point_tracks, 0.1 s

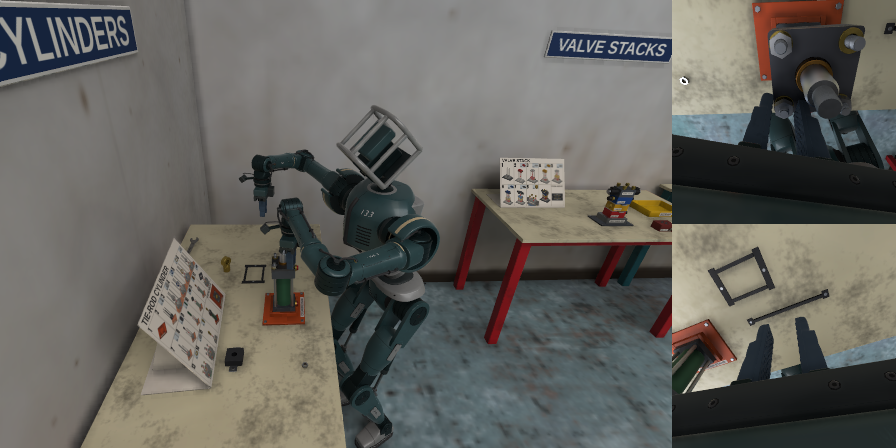R -298 -50 1547, -6 87 48, 5 -48 87, 25. L -151 132 1276, -5 87 48, 16 -47 87, 24. Base. Camera 967, 5 -87 -48
0: (261.4, 183.9, 1.489)
1: (261.1, 213.4, 1.527)
2: (263.6, 208.4, 1.566)
10: (290.1, 231.5, 1.218)
11: (292.0, 258.5, 1.295)
12: (288.6, 265.7, 1.257)
base: (0.000, 0.000, 0.000)

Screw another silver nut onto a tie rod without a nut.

10: (290.2, 231.5, 1.218)
11: (288.9, 258.6, 1.293)
12: (291.8, 265.8, 1.258)
